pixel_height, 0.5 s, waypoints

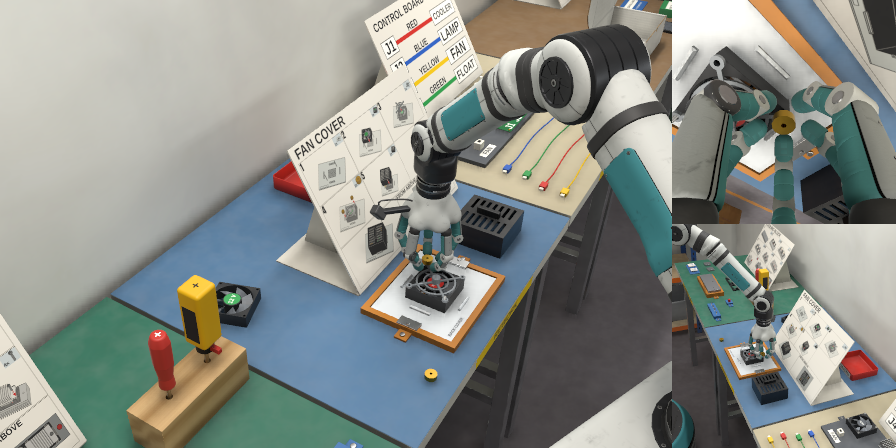R 163 867 1068, 0 100 0, 67 0 74, 32, tips 0 -24 146, 23 -7 146, 14 20 146, -14 19 147, -23 -8 146. Base. Camera 922, 0 59 80, 100 1 0

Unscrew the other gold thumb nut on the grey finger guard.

R426256054500618500501t500500500i500501500m500500500r500500500l500500500
